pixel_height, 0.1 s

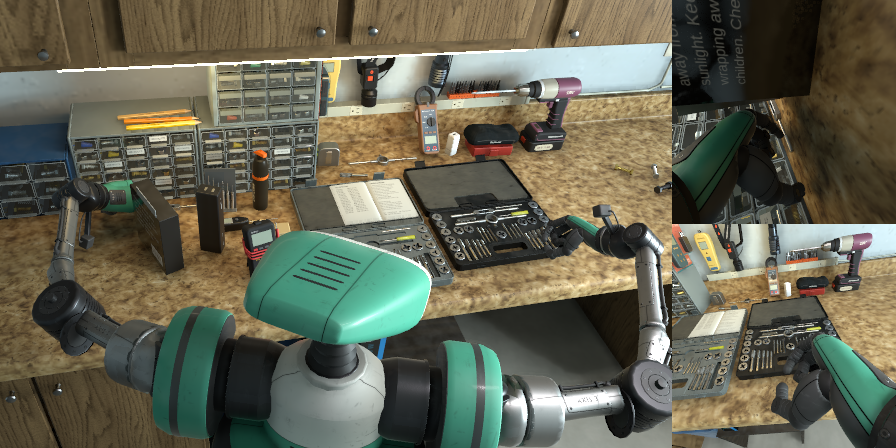R 524 927 1018, -67 74 7, 10 0 99, 5, tips 17 32 107, 18 62 108, 6 43 74, -10 40 66, -21 39 59. L -438 1050 1207, -24 72 65, -96 -5 -29, 47, tips 15 -5 123, 15 -89 124, 6 -44 74, -10 -40 66, -21 -39 59. Base. Camera 1070, 5 66 75, 100 -8 0

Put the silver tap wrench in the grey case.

R541246143500500500501t500499499i500500500m500500500r500500500l500500500 L124208019500500500499t500500500i501500500m500500500r500500500l500500499
